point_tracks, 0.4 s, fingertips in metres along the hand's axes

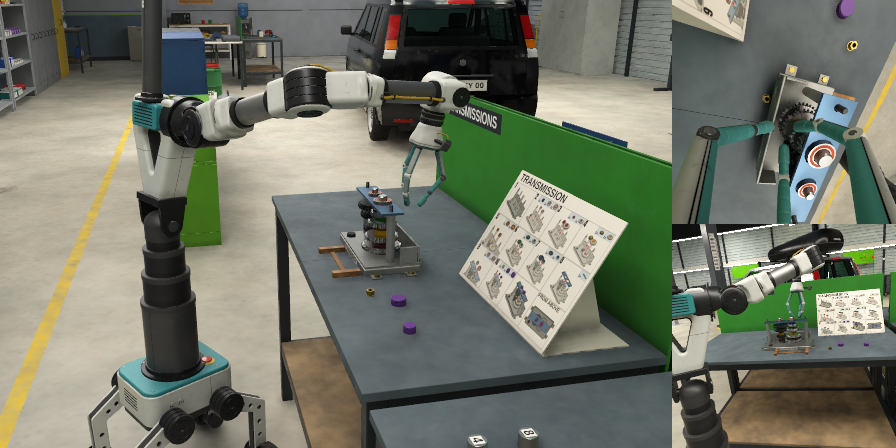R 195 -61 1742, -20 93 32, -98 -21 -1, 30, tips 0 -22 200, 18 11 200, -19 11 200. Base. Camera 665, 0 -95 -32
0: (421.9, 154.6, 1.705)
1: (420.3, 201.3, 1.743)
2: (401.2, 197.3, 1.742)
3 thumb: (0.000, -0.022, 0.200)
4 index: (0.018, 0.011, 0.200)
5 middle: (-0.019, 0.011, 0.200)
base: (0.000, 0.000, 0.000)

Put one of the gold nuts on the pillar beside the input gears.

0: (431.9, 181.0, 1.730)
1: (427.8, 226.4, 1.767)
2: (410.2, 223.0, 1.755)
4 index: (0.018, 0.010, 0.199)
